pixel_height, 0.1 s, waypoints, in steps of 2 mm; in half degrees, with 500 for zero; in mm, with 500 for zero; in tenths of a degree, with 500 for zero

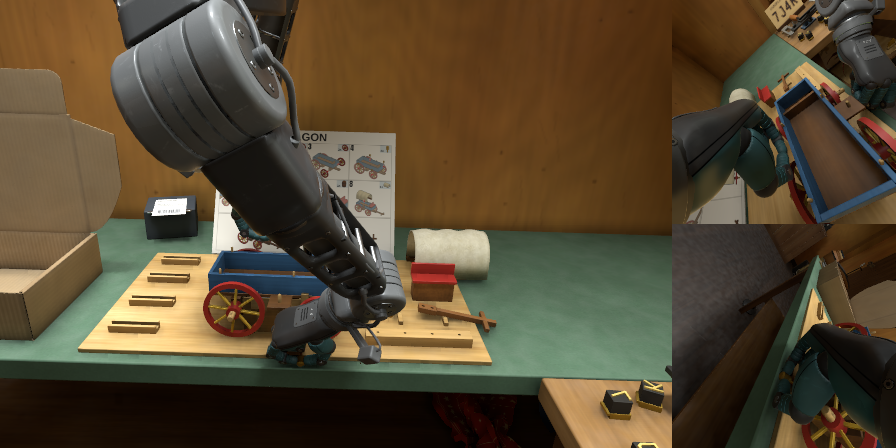R -42 487 630, 3 90 43, -100 0 6, 0, tips 18 35 106, 19 57 107, 7 44 67, -10 41 59. L -122 352 792, 0 100 8, -100 0 1, 0, tips 17 -40 106, 20 -51 107, 7 -44 68, -10 -42 60. Base. Camera 1308, 1 37 93, 100 -3 0

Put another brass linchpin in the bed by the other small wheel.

R300339434494511501499t500503499i501496498m500500498r500500498 L261241478500500500501t500498499i500502499m500500498r500500498 B500500500
